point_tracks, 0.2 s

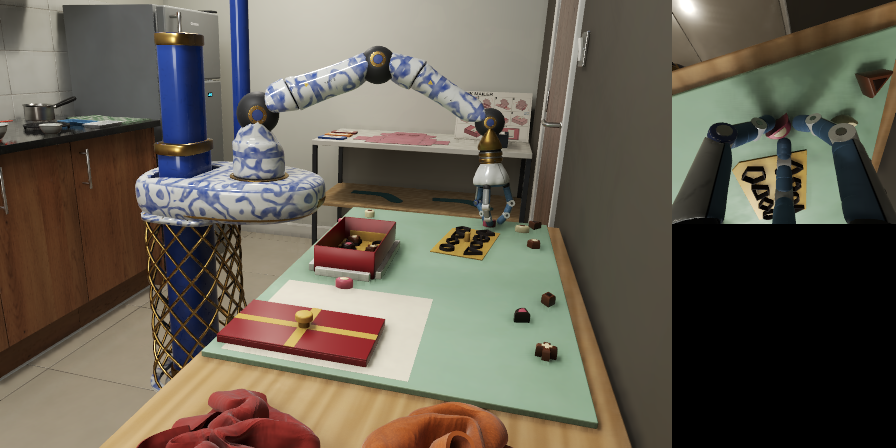R 412 -12 1437, 7 98 16, 47 11 -88, 24, tips 0 -20 147, 17 10 146, -17 10 147. Base. Camera 424, 2 -96 -29
0: (490.0, 172.9, 1.417)
1: (485.1, 217.5, 1.456)
2: (497.2, 219.2, 1.417)
3: (0.000, -0.020, 0.147)
4: (0.017, 0.010, 0.146)
5: (-0.017, 0.010, 0.147)
base: (0.000, 0.000, 0.000)

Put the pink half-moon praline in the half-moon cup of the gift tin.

0: (493.2, 173.7, 1.408)
1: (485.3, 217.2, 1.456)
2: (497.7, 220.4, 1.418)
4: (0.017, 0.010, 0.147)
5: (-0.018, 0.010, 0.147)
